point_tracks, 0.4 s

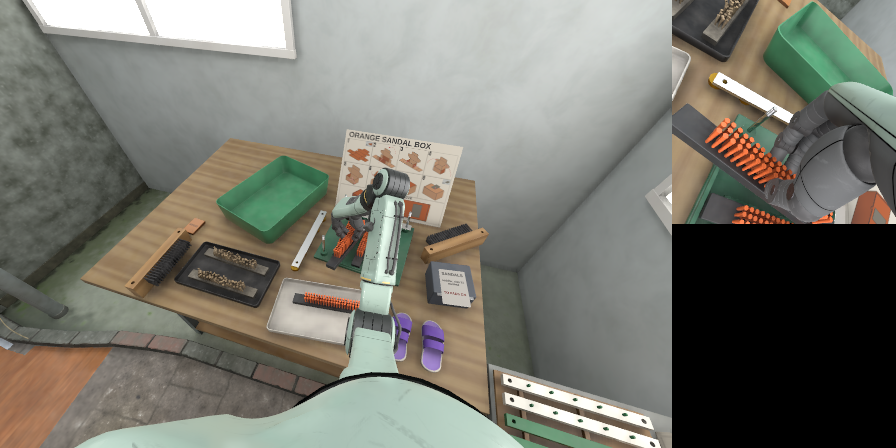R 43 33 854, 12 66 74, -85 -32 42, 15, tips 19 39 148, 30 74 150, 8 74 150, -14 52 68. Base. Head 28 48. Camera 784, 0 -67 -74
0: (345.3, 206.7, 0.765)
1: (353.6, 235.5, 0.846)
2: (343.9, 231.7, 0.861)
3: (0.019, 0.039, 0.148)
4: (0.030, 0.074, 0.150)
5: (0.008, 0.074, 0.150)
6: (-0.014, 0.052, 0.068)
base: (0.000, 0.000, 0.000)
head: (0.488, 0.837)

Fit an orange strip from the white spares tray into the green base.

0: (349.7, 204.1, 0.809)
1: (355.2, 230.3, 0.895)
2: (349.5, 229.1, 0.901)
3: (0.021, 0.062, 0.140)
4: (0.029, 0.062, 0.145)
5: (0.007, 0.062, 0.144)
